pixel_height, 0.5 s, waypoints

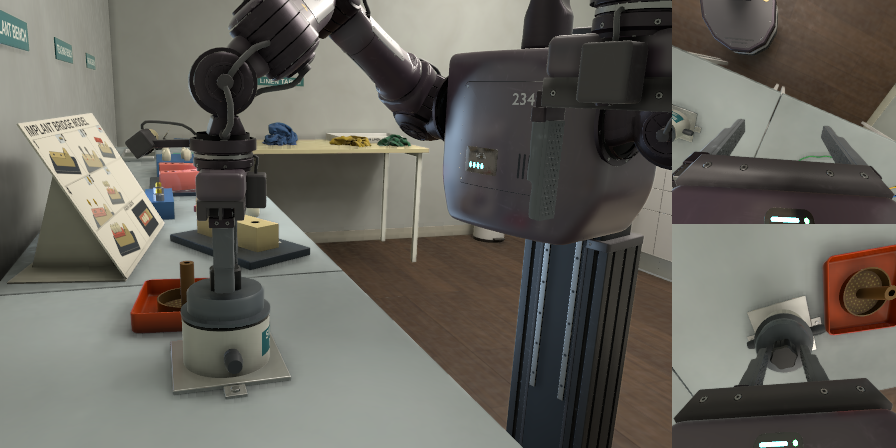R -118 202 610, 0 100 0, -11 0 99, 46. L 196 80 380, 0 100 0, 58 0 -81, 110. Base. Camera 310, 1 23 97, 100 -2 0

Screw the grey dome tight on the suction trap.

R225273108499374500500 L618218230 B500500500
